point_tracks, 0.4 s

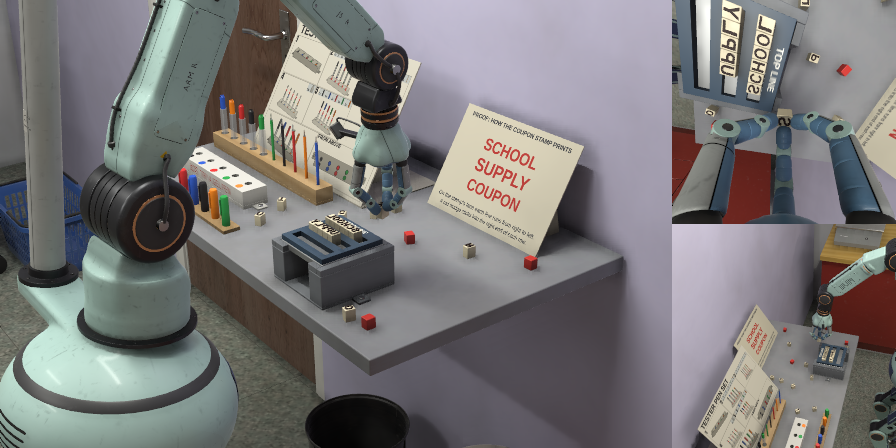R 81 -32 1765, 7 86 50, 93 -25 29, 8, tips 0 -16 145, 13 9 145, -4 2 141. Base. Camera 868, -4 -90 -43
0: (380.1, 138.1, 1.705)
1: (376.1, 205.8, 1.761)
2: (391.8, 201.6, 1.769)
3: (0.000, -0.016, 0.145)
4: (0.013, 0.009, 0.145)
5: (-0.004, 0.002, 0.141)
base: (0.000, 0.000, 0.000)

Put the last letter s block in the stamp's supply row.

0: (335.2, 152.3, 1.673)
1: (336.3, 219.0, 1.734)
2: (348.5, 217.3, 1.735)
3: (0.000, -0.005, 0.140)
4: (0.004, -0.005, 0.138)
5: (0.000, 0.000, 0.138)
